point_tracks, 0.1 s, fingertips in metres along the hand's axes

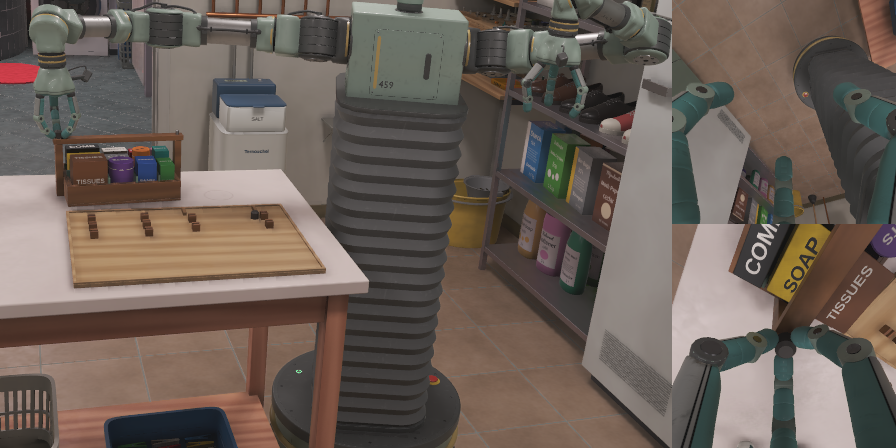R -635 -212 2048, -4 93 37, 37 36 -86, 15, tips 0 -14 146, 14 8 147, -14 7 146. L 454 -251 1905, -8 93 37, -94 6 -35, 92, tips 0 53 146, 47 -27 147, -46 -27 147. Base. Camera 1648, 8 -93 -37
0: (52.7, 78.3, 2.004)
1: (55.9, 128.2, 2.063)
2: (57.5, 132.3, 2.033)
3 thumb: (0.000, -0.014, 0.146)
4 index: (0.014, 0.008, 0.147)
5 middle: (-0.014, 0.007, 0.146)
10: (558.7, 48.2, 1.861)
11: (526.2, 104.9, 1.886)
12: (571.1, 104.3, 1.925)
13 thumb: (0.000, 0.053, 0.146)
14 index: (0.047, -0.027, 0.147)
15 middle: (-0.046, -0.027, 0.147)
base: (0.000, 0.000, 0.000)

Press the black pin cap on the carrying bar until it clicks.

0: (52.6, 77.8, 2.004)
1: (56.2, 128.5, 2.057)
2: (57.1, 130.9, 2.040)
3 thumb: (0.000, -0.012, 0.145)
4 index: (0.008, 0.005, 0.145)
5 middle: (-0.009, 0.005, 0.144)
10: (558.8, 48.2, 1.861)
11: (526.3, 104.8, 1.886)
12: (571.1, 104.3, 1.925)
15 middle: (-0.047, -0.027, 0.147)
